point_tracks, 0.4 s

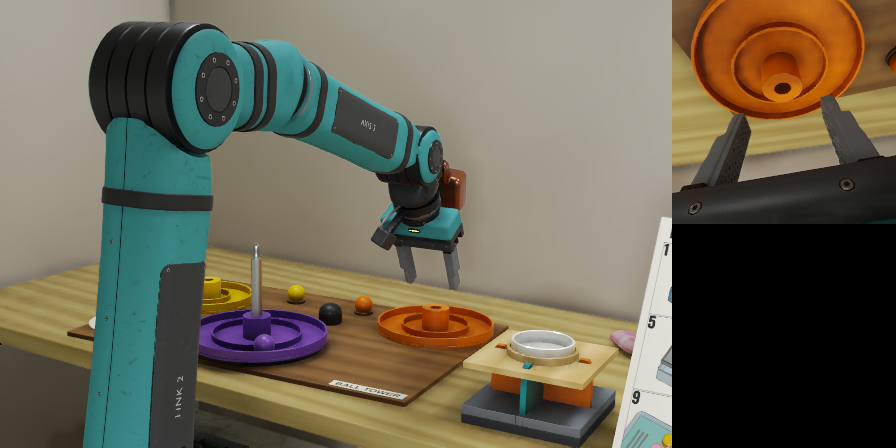R 147 81 1604, 21 80 56, -87 -11 48, 62. Camera 507, 1 -98 -21
0: (418.2, 212.6, 1.537)
1: (455.7, 279.4, 1.585)
2: (406.8, 272.3, 1.623)

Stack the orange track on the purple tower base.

0: (419.9, 224.9, 1.546)
1: (457.1, 290.9, 1.595)
2: (408.6, 283.6, 1.633)
